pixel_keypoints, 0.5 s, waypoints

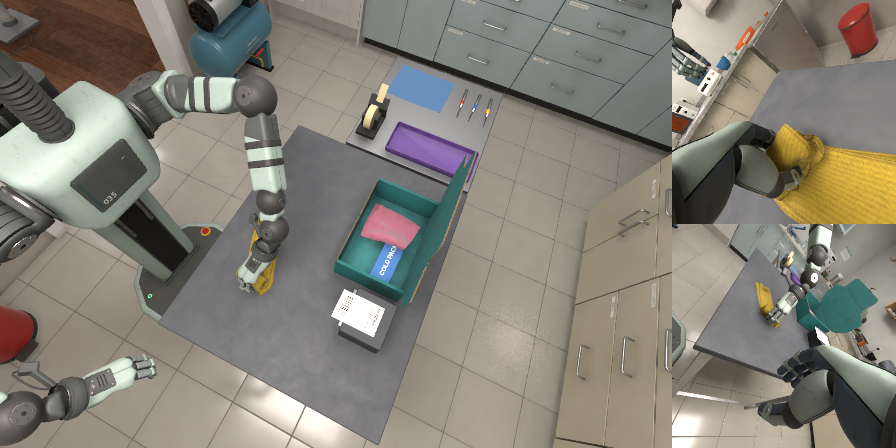R -411 305 690, -5 44 90, 82 -50 29, 40, tips 13 13 104, 17 66 105, 3 65 105, -10 66 102. L -226 145 936, -4 43 90, 66 -67 35, 17, tips 13 -27 102, 17 -56 104, 3 -59 104, -11 -57 103. Base. Camera 929, 5 -44 -89

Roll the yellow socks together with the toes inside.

R265717500283737499315707501t500500500i500500500m500500500r500500500 L414547508423570500417577505t501490497i500509498m500507499r500505499 B500500500
